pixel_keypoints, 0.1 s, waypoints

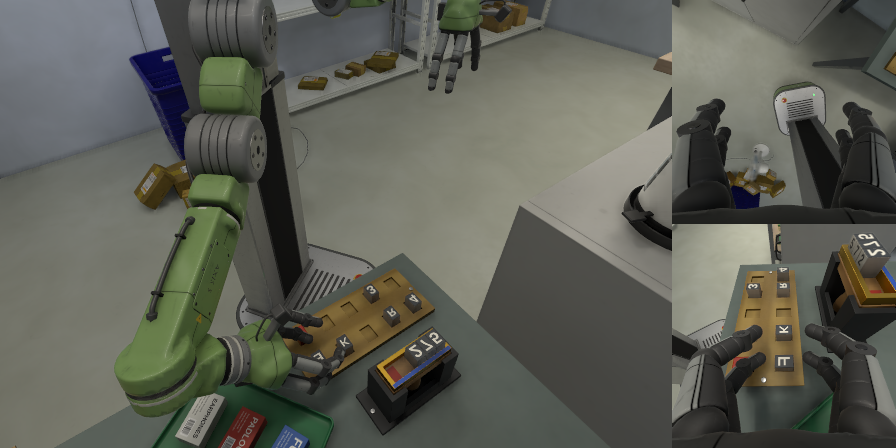R -24 193 623, 69 11 71, 55 56 -62, 47, tips 18 -31 147, 18 31 147, -18 31 146, -18 -31 146. L 256 -324 847, 6 77 63, -57 55 -61, 126, tips 18 74 147, 18 -74 147, -18 -74 147, -18 74 147. Base. Camera 1416, -5 -72 -69

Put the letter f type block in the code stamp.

R423702518475667511494707521t500505500i500495500m500495500r500505500 L624183500603292500629261500 B500500501
